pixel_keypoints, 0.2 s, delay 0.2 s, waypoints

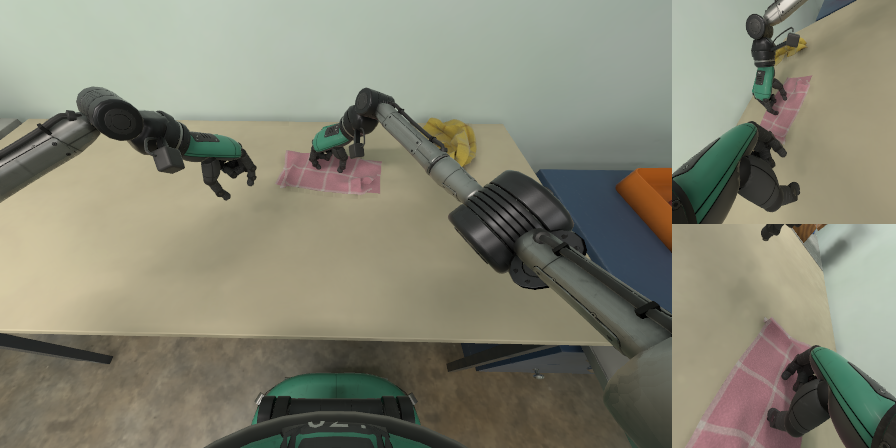R -19 -155 675, 4 45 89, -98 -17 13, 29, tips 15 17 124, 15 77 125, 6 44 74, -10 40 66, -21 39 59. L -201 -75 509, 0 59 81, -72 56 -41, 25, tips 15 -19 124, 15 -74 125, 6 -43 74, -10 -40 66, -21 -39 59. Base. Head 0 45. Camera 1254, 0 -58 -81

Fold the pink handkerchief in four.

R489366511502418508482413510t500500500i500500500m500500499r500500500l500500500 L380368501394451503410437498t500500500i500501500m500500499r500500499l500500500 B500499500
